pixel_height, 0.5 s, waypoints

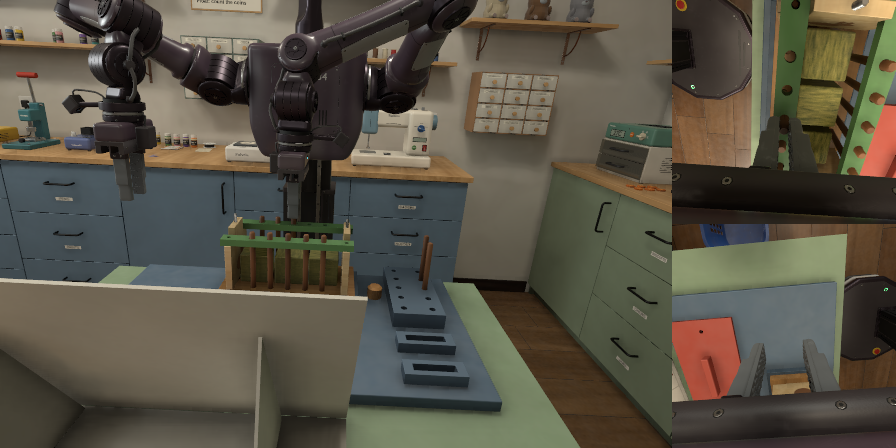R -353 196 692, 0 100 0, 2 0 100, 36. L -72 240 751, 0 100 0, -2 0 -100, 9. Base. Camera 409, 2 33 94, 100 -5 0

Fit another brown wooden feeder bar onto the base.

R132189214500500500500 L293216157500500500491 B500500500
